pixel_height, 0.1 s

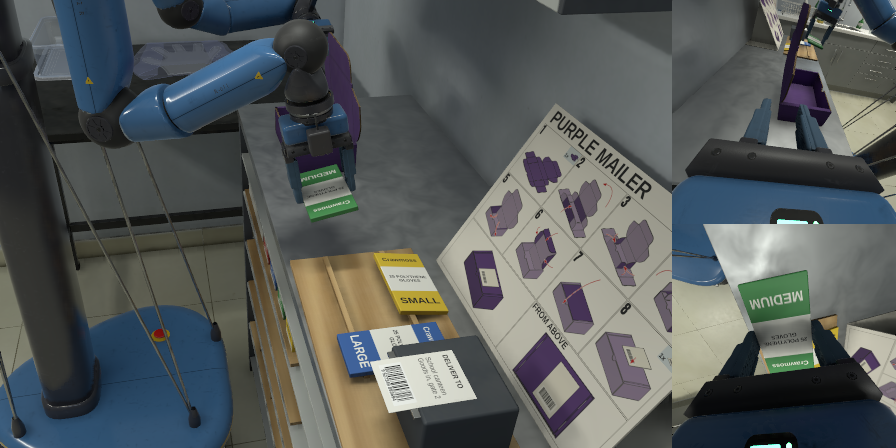R 2 524 901, 17 98 1, 96 -17 23, 73. L -13 512 1442, 25 26 -93, -97 2 -26, 36. Base. Camera 637, 2 55 84, 100 -4 0

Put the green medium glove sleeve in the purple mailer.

R322170112502499501496 L320058125500500500500 B500500500
